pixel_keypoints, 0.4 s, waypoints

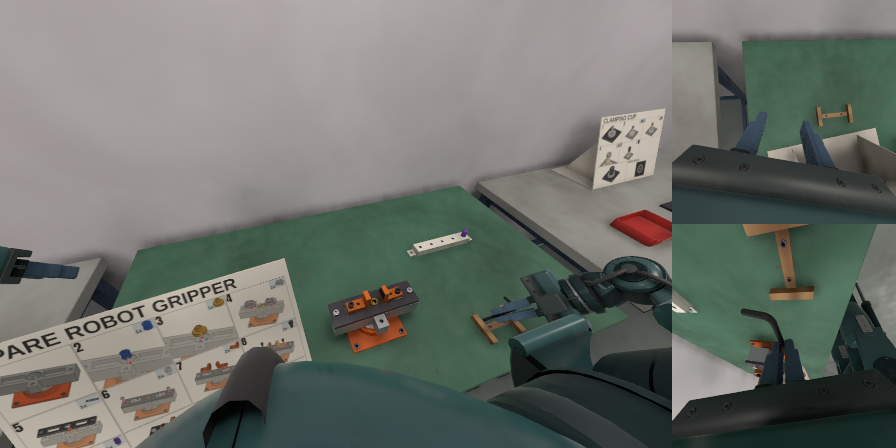R 357 196 486, -61 51 61, 27 85 -44, 5. L -488 83 384, 1 30 95, 100 0 -1, 48. Base. Head -17 43. Camera 1426, 0 -73 -68

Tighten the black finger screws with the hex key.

R675532432622594385629606374 L117555500 B500500500
